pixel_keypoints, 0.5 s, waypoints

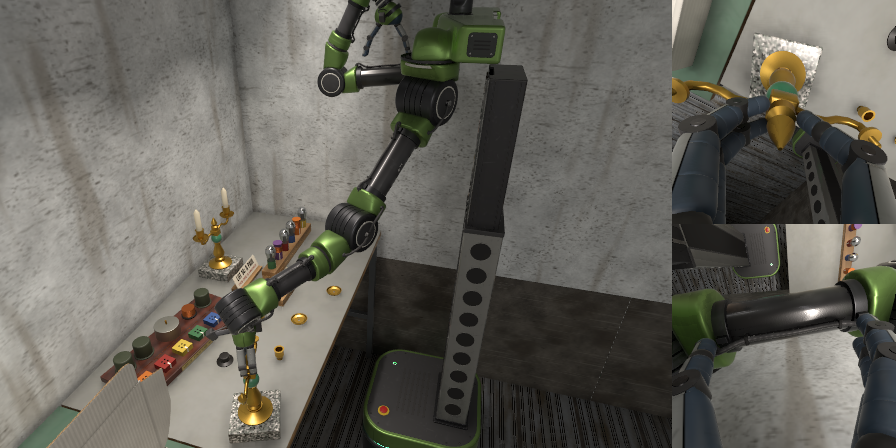R 173 -582 1517, 1 87 49, -96 -13 25, 126, tips 0 -75 146, 12 74 147, -12 74 147. L -215 344 1107, 1 87 49, -18 -48 86, 24, tips 0 20 144, 12 -21 146, -12 -20 146. Base. Camera 1854, -1 -87 -49

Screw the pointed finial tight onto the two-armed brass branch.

R551185500571244500529242500 L407651500409695501416716500t500502501i500499500m500497500 B500500500
